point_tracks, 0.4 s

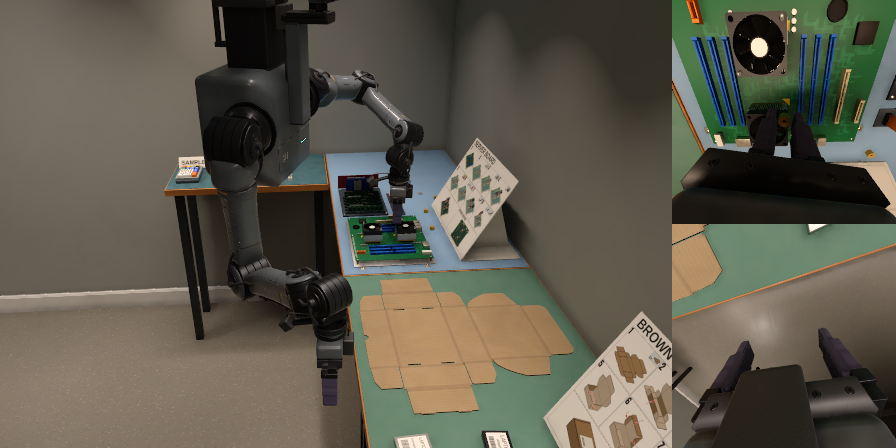R -9 320 1149, 1 90 44, -4 44 -90, 94. L 202 -21 1855, 1 89 45, 14 -45 88, 23. Base. Camera 897, -1 -90 -45
0: (329.4, 332.2, 1.096)
1: (331.7, 361.5, 1.200)
2: (329.1, 400.3, 1.097)
10: (397.6, 182.8, 1.801)
11: (396.5, 213.8, 1.874)
12: (396.0, 219.4, 1.836)
base: (0.000, 0.000, 0.000)

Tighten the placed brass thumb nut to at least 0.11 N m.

0: (329.4, 332.2, 1.096)
1: (331.7, 361.5, 1.200)
2: (329.1, 400.2, 1.098)
10: (397.6, 182.8, 1.801)
11: (396.9, 214.7, 1.867)
12: (395.6, 218.4, 1.842)
